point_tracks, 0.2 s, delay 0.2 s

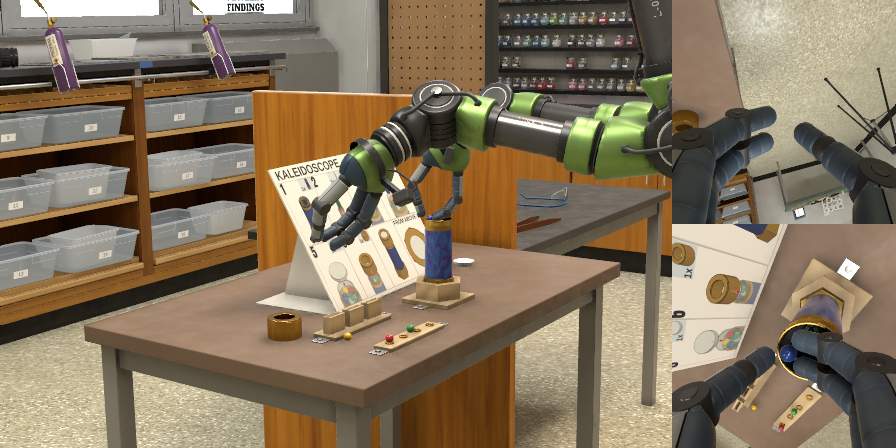R 179 -24 2041, -26 95 19, 96 26 2, 13, tips 0 -16 145, 12 15 147, -12 14 146. L -13 15 1532, -52 82 24, -61 -16 -78, 14, tips 0 17 145, 12 -14 147, -12 -15 147. Base. Camera 540, -2 -98 -19
0: (446.5, 150.3, 2.018)
1: (420.6, 208.4, 2.041)
2: (437.1, 212.9, 2.042)
3: (0.000, -0.016, 0.145)
4: (0.012, 0.015, 0.147)
5: (-0.012, 0.014, 0.146)
10: (370.1, 163.8, 1.503)
11: (318.2, 231.5, 1.519)
12: (332.9, 235.1, 1.545)
13: (0.000, 0.017, 0.145)
14: (0.012, -0.014, 0.147)
15: (-0.012, -0.015, 0.147)
base: (0.000, 0.000, 0.000)

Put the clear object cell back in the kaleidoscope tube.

0: (446.8, 150.6, 2.021)
1: (420.4, 208.9, 2.037)
2: (436.8, 213.3, 2.041)
3: (0.000, -0.015, 0.145)
5: (-0.012, 0.015, 0.147)
10: (370.2, 163.7, 1.503)
11: (318.3, 231.5, 1.519)
12: (332.9, 235.0, 1.546)
13: (0.000, 0.016, 0.145)
14: (0.012, -0.015, 0.146)
15: (-0.012, -0.015, 0.146)
